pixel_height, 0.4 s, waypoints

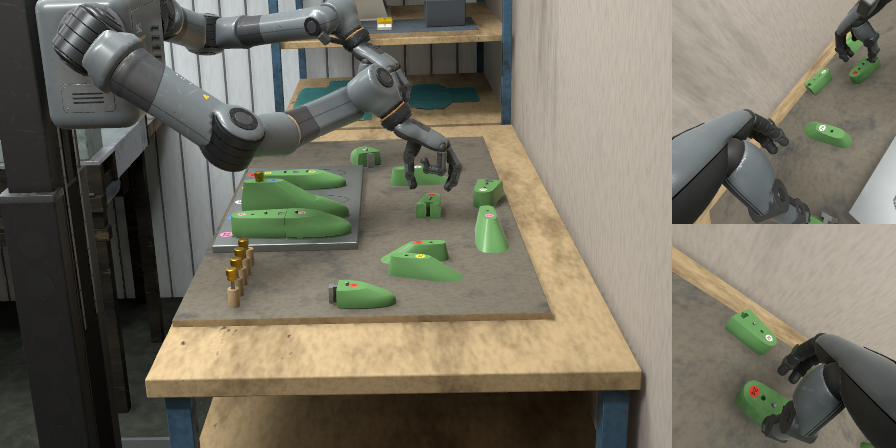R 162 558 1861, 1 100 -1, 98 -1 -21, 54, tips 17 12 124, 27 82 125, 6 82 125, -13 40 67. L 80 464 2185, 0 100 -1, -92 0 40, 74, tips 17 -1 123, 28 -92 125, 6 -92 125, -13 -40 66. Base. Camera 634, -1 32 95, 100 4 0

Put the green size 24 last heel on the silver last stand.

R430199040500501501501t500501500i500500500m500499500r500500500 L380102170500500500501t500500500i500500500m500499500r500500500 B500500500
